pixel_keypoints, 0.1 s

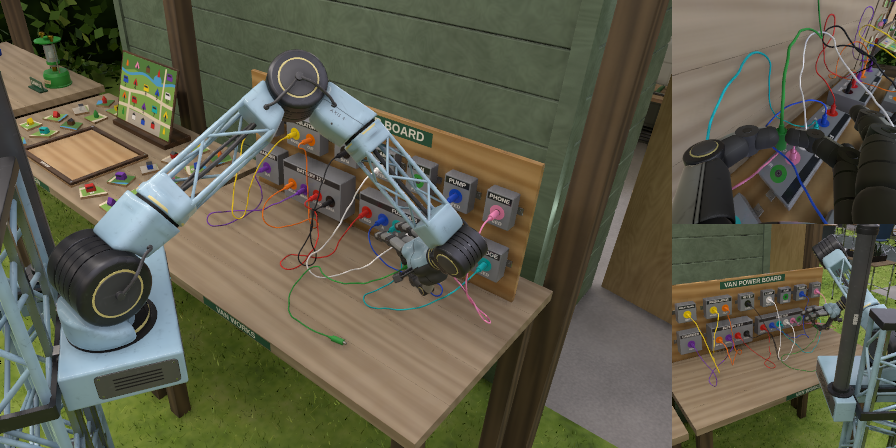R 174 102 1421, -28 17 95, -42 -91 4, 6, tips 0 -19 157, 30 94 176, 0 11 161, -30 94 176. Base. Camera 985, 1 -84 -54

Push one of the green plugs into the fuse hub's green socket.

R606550520581561515578551514t500522486i500500500m500465472r500500500 B500500500
